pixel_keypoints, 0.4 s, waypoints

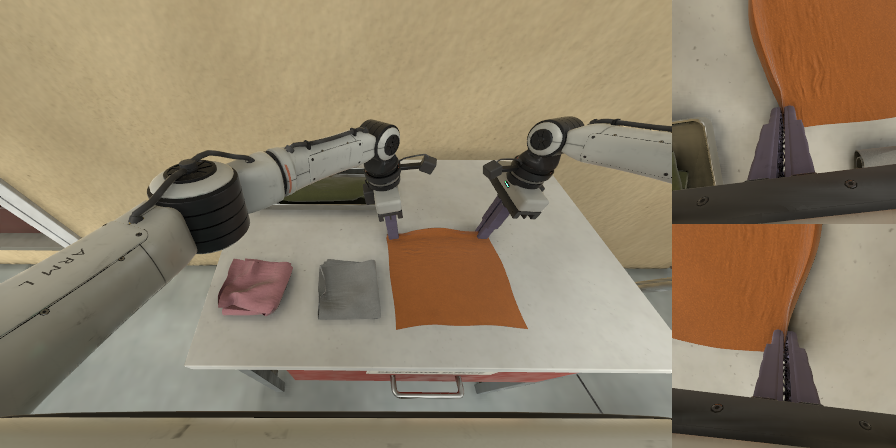R 364 20 638, -5 66 75, 0 -75 66, 3. L 140 21 634, 26 64 72, -1 75 -67, 3. Base. Head 0 52. Camera 1328, 0 -62 -79

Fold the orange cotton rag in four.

R673457499647518495643504503 L550459500556514504555508496 E500501
